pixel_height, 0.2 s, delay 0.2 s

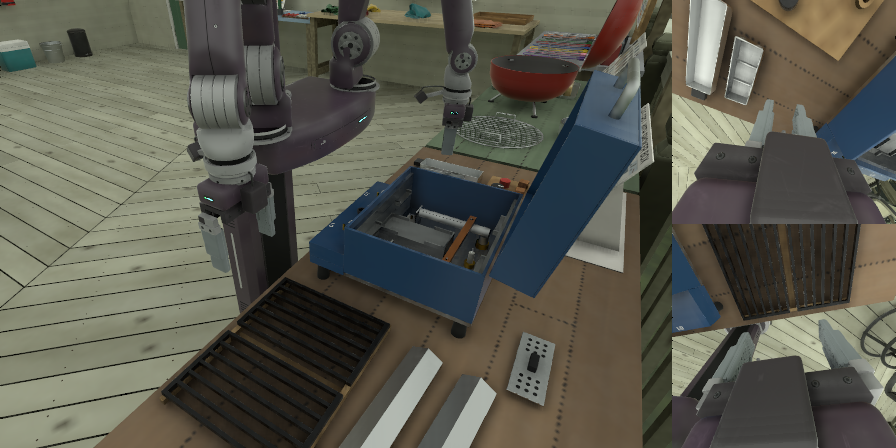R -143 377 499, 1 100 1, -53 1 -85, 94. L 297 428 994, 0 100 -2, -24 -2 -97, 30. Base. Camera 594, 0 56 83, 100 0 0

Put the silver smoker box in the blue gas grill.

R244243217500500500500 L443152114502525500500 B500500500
